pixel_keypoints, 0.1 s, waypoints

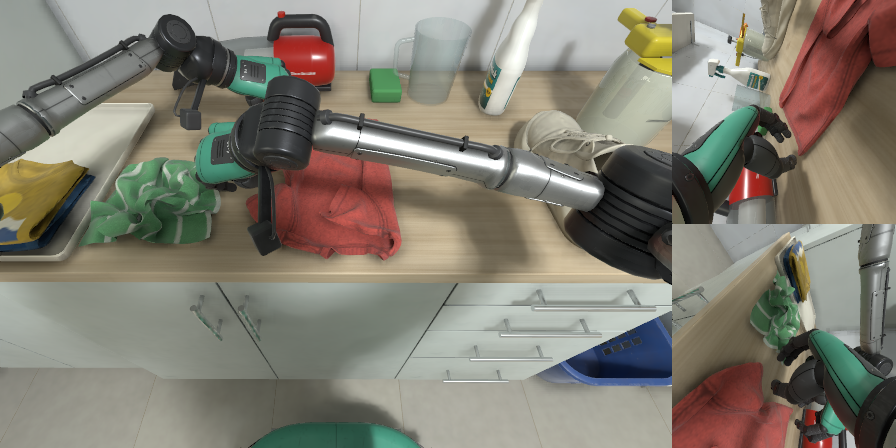R -136 -63 485, 6 9 99, -100 -7 7, 30, tips 15 24 124, 23 70 125, 7 70 125, -10 40 66, -21 39 60. L -101 -214 624, 14 14 98, -99 5 14, 28, tips 15 -26 124, 23 -68 126, 6 -68 125, -10 -40 66, -21 -39 60. Base. Head 0 46. Camera 1293, 0 -60 -80

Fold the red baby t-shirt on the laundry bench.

R371404511424439509391436508t500500500i500500500m500500500r500500500l500500500 L426283501435338501461334500t500499500i500501500m500501500r500500500l500500500 B500500500 E502500
